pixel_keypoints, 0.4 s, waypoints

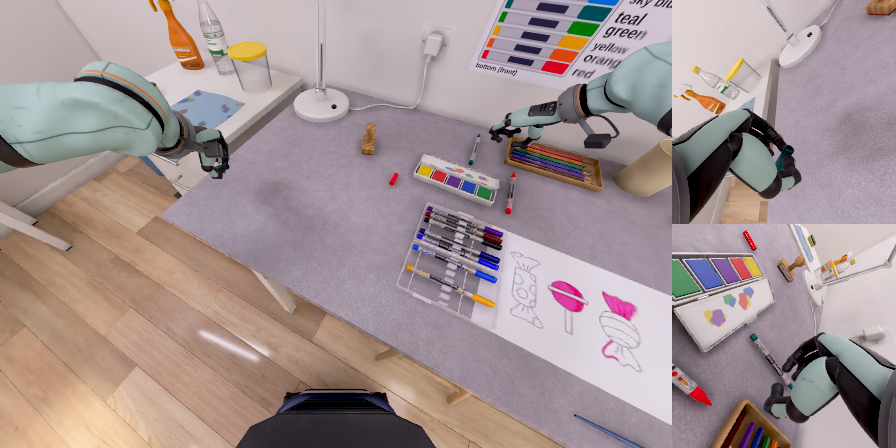R 396 -187 525, 14 35 93, -85 -44 29, 9, tips 15 24 91, 15 55 92, 5 36 62. L -221 -107 444, 1 54 84, 2 84 -54, 2, tips 15 -28 90, 15 -49 91, 5 -37 56. Base. Head 0 33. Camera 385, 0 -55 -84

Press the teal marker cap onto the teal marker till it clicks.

R704314498675384496659376500t500500500i500500500m500500500 L355331498387423502390414495t500497499i501503498m500500500 B500500538
